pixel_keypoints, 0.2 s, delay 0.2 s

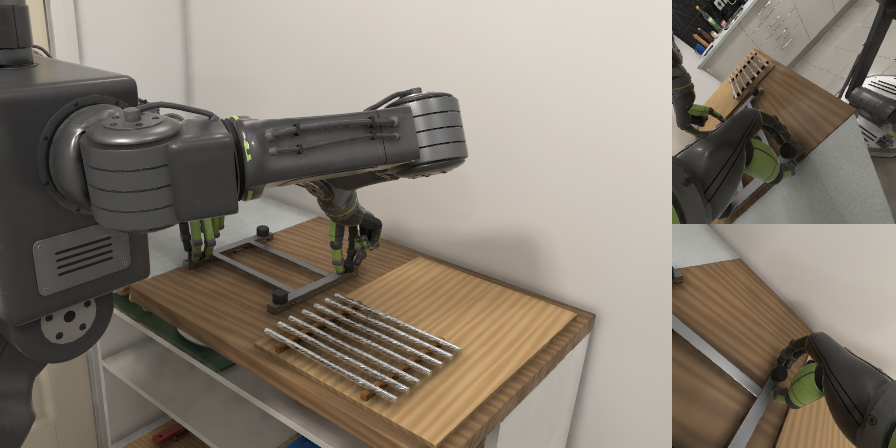R 21 70 1161, -4 93 36, 54 -29 79, 33, tips 14 23 124, 24 71 125, 7 71 125, -10 40 66, -22 39 60. L -265 48 1183, -4 93 37, -61 -31 73, 33, tips 15 -23 124, 24 -71 125, 6 -71 125, -9 -40 66, -22 -39 59. Base. Camera 524, 4 -93 -37

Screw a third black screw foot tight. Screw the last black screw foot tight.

R513462501505559507516548496t501509500i500493500m500493500r500500500l500500499 L354446500353532496362542504t500492500i500507500m500507500r500500499l500500500 B500500500
